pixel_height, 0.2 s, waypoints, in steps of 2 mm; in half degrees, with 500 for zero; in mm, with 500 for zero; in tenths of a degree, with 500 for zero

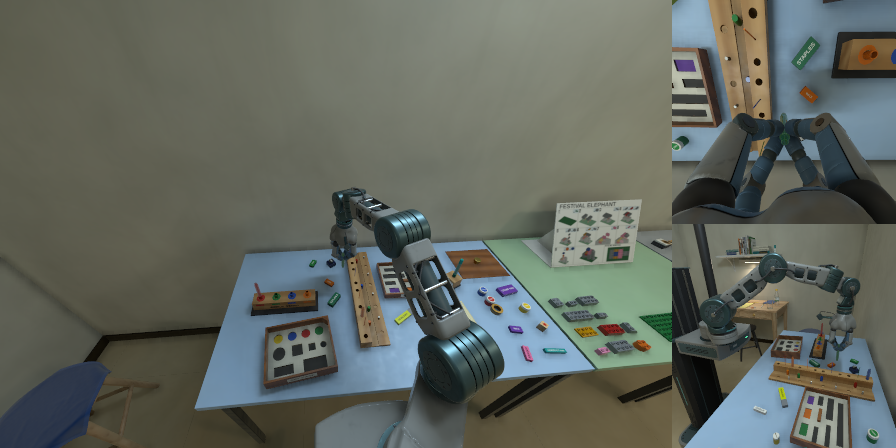R 29 657 643, 0 100 0, -76 0 65, 7, tips 0 -14 156, 15 0 157, 0 12 157, -11 0 157. Base. Camera 1570, 0 61 79, 100 0 0

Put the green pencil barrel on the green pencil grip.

R330258458500500500493t500513493i479500487m500479487r521500487 B500500500
